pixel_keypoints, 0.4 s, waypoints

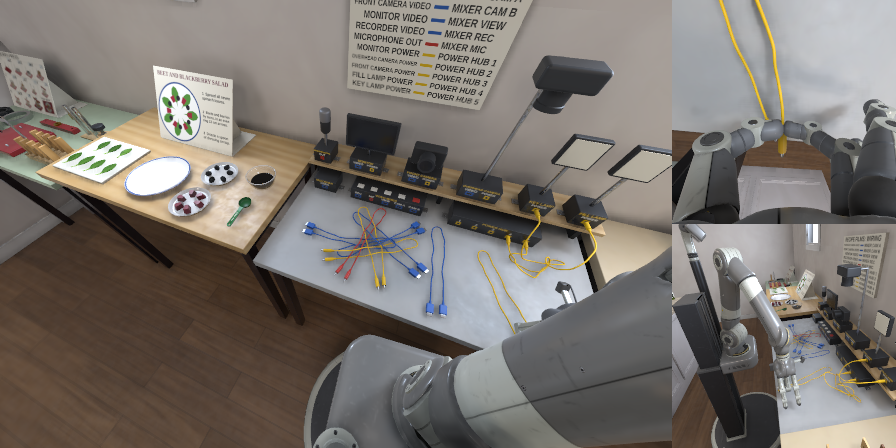R 524 305 604, 5 63 78, 96 18 -21, 0, tips 0 -13 158, 30 108 169, 0 8 160, -30 108 170. Base. Head 16 52. Camera 701, 0 -62 -79

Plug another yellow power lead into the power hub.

R759642398t500509495i500492504m500486491r500494504 B500500500 E500500
